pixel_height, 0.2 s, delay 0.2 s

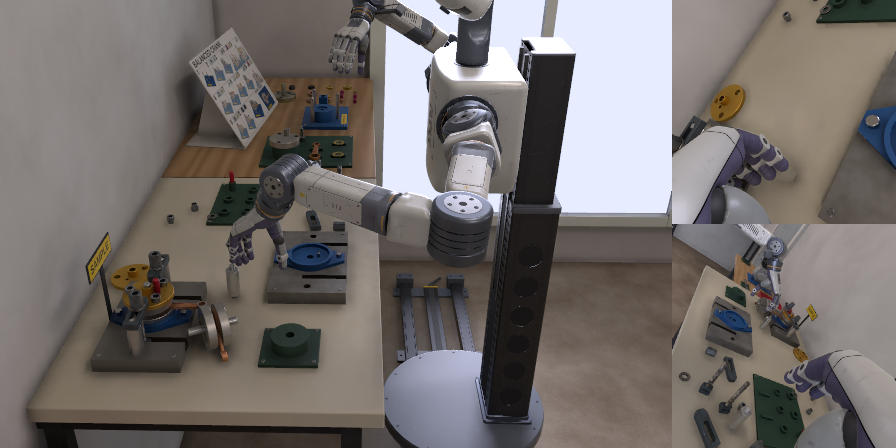R 40 561 1875, -11 95 -28, -36 -30 -88, 96, tips 15 -12 123, 21 106 124, 4 106 125, -13 107 122, -28 104 102. L -147 738 1199, 13 99 -3, 82 -12 -56, 71, tips 15 -5 125, 21 -91 126, 4 -91 125, -12 -93 121, -27 -92 108. Camera 842, -1 48 88, 100 1 0

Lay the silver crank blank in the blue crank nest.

R352069281t500500500 L238272111499444492504t499503500i500499500m500500500r500500500l500498500
